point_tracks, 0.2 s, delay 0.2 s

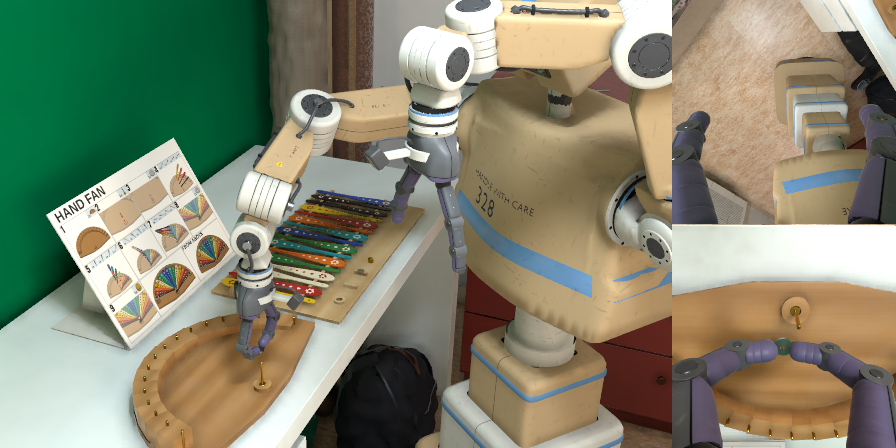R -135 225 1473, 0 89 46, -43 41 -80, 8, tips 0 -13 129, 0 12 130. L 117 17 1077, 0 89 46, -44 -41 80, 126, tips 0 75 146, 0 -74 147. Base. Camera 1678, 0 -89 -46
0: (255.2, 292.7, 1.418)
1: (262.4, 346.3, 1.484)
2: (254.3, 354.9, 1.461)
3: (0.000, -0.013, 0.129)
4: (0.000, 0.012, 0.130)
10: (430.1, 149.5, 1.022)
11: (397.1, 213.4, 1.135)
12: (457.3, 261.0, 1.019)
13: (0.000, 0.075, 0.146)
14: (0.000, -0.074, 0.147)
base: (0.000, 0.000, 0.000)

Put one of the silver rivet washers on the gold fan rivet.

0: (254.5, 293.9, 1.416)
1: (260.7, 348.6, 1.479)
2: (254.9, 354.8, 1.463)
3: (0.000, -0.011, 0.128)
4: (0.000, 0.008, 0.128)
10: (429.6, 151.6, 1.019)
11: (396.7, 215.1, 1.133)
12: (457.1, 263.3, 1.016)
base: (0.010, 0.006, 0.000)
